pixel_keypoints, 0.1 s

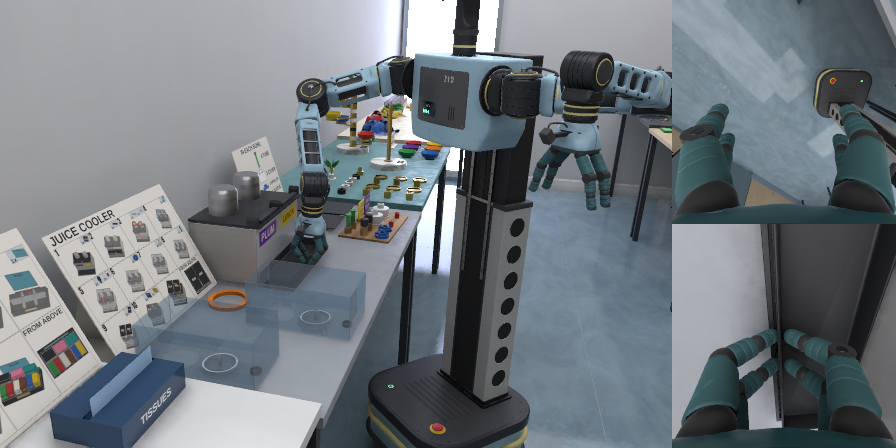R -80 98 1687, -9 93 35, -96 -18 23, 5, tips 19 -13 129, 19 8 128, -19 8 128, -19 -12 129. L 433 -59 1103, -2 94 33, -50 -30 82, 112, tips 19 66 131, 19 -66 131, -19 -66 131, -19 66 131. Base. Camera 677, 2 -94 -33

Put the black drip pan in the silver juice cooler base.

R474491500473550501468548500t500506498i500492497m500492497r500510497 L739356500702439500759465500 B500500500
